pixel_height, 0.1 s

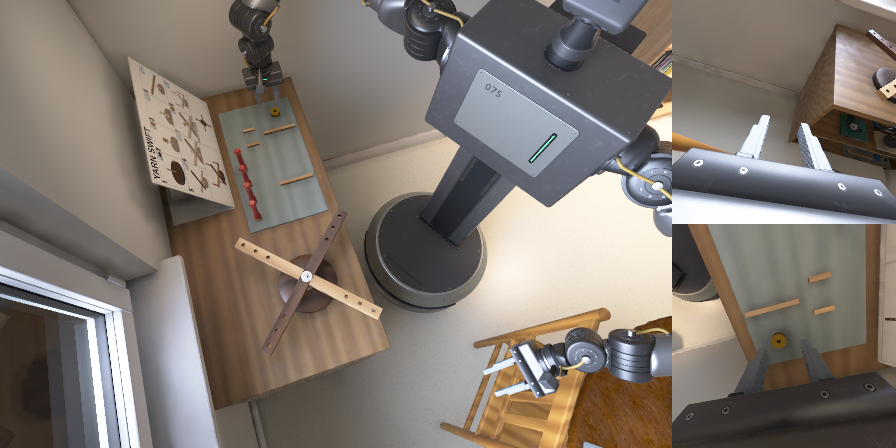R -194 1025 833, 1 100 -3, -96 0 -29, 46. L 395 992 1, -69 67 -29, -40 0 92, 41. Base. Camera 1142, 2 93 37, 100 -2 0

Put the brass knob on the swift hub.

R272098091503498502500 L494380151500500500500 B500500500
